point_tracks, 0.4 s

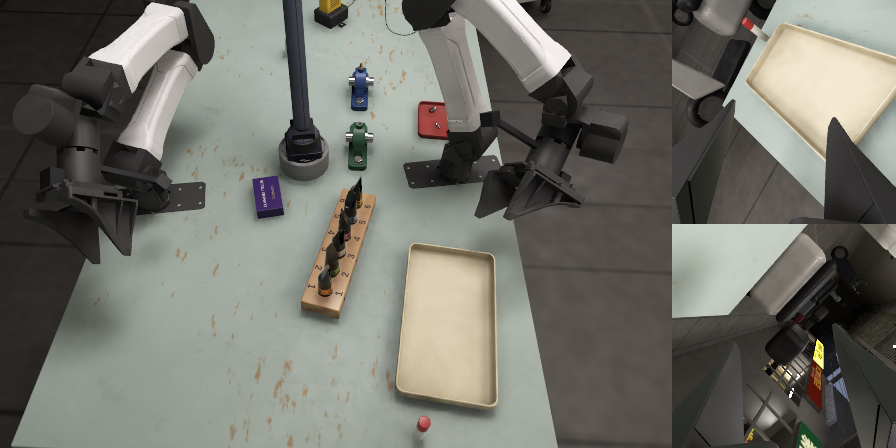R -334 42 753, 12 98 -18, 82 -20 -54, 75. L 248 -20 796, -45 89 -9, -29 -5 96, 75. Camera 771, 1 -59 -81
0: (106.5, 173.5, 0.774)
1: (91.8, 256.5, 0.779)
2: (129.0, 245.6, 0.727)
10: (525.1, 143.7, 0.808)
11: (476.4, 209.9, 0.842)
12: (512.1, 211.3, 0.751)

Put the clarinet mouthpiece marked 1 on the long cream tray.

10: (496.7, 135.2, 0.797)
11: (457.2, 204.6, 0.847)
12: (462.7, 200.8, 0.757)
